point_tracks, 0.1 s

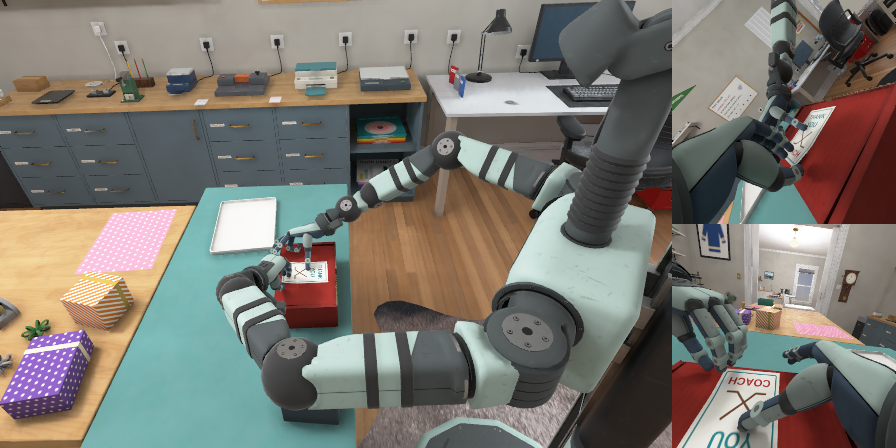R -117 94 1047, -33 94 -7, -94 -31 16, 81, tips 22 -12 103, 20 89 104, 6 90 105, -8 34 56. L -124 133 973, 18 48 86, -30 86 -41, 19, tips 13 -22 104, 17 -54 105, 3 -55 105, -10 -55 102. Base. Camera 788, -4 -80 -60
0: (305.1, 215.9, 1.056)
1: (307.6, 265.9, 1.039)
2: (271.9, 253.2, 1.055)
3: (0.022, -0.012, 0.103)
4: (0.020, 0.089, 0.104)
5: (0.006, 0.090, 0.105)
6: (-0.008, 0.034, 0.056)
10: (267.2, 258.5, 0.870)
11: (280.5, 286.1, 0.965)
12: (286.3, 271.0, 0.982)
13: (0.013, -0.022, 0.104)
14: (0.017, -0.054, 0.105)
15: (0.003, -0.055, 0.105)
16: (-0.010, -0.055, 0.102)
base: (0.000, 0.000, 0.000)

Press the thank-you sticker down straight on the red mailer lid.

0: (306.2, 219.7, 1.061)
1: (308.5, 269.6, 1.046)
2: (273.0, 256.6, 1.061)
3: (-0.005, -0.009, 0.101)
4: (0.020, 0.089, 0.105)
5: (0.005, 0.090, 0.105)
10: (265.7, 260.4, 0.866)
11: (279.5, 286.8, 0.963)
12: (285.2, 271.9, 0.978)
13: (0.012, -0.023, 0.104)
14: (0.016, -0.054, 0.105)
